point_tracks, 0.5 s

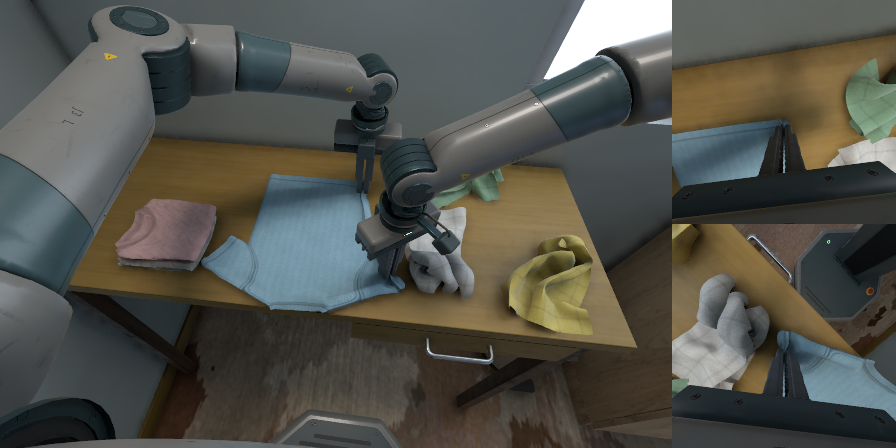R 99 88 635, 1 60 80, -88 39 -28, 4. L 63 -87 767, 0 60 80, 99 9 -7, 4. Base. Head 7 53. Camera 1414, 0 -60 -80
0: (394.8, 233.1, 0.539)
1: (391.3, 266.0, 0.638)
2: (380.8, 271.3, 0.631)
10: (365.6, 144.9, 0.671)
11: (367.1, 186.0, 0.766)
12: (356.7, 185.1, 0.768)
base: (0.000, 0.000, 0.000)
head: (0.122, 0.920)

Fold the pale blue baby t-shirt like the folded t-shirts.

0: (391.9, 235.0, 0.540)
1: (389.2, 267.9, 0.639)
2: (378.0, 273.6, 0.631)
10: (363.3, 145.3, 0.672)
11: (365.3, 186.4, 0.767)
12: (354.3, 185.4, 0.769)
head: (0.120, 0.919)
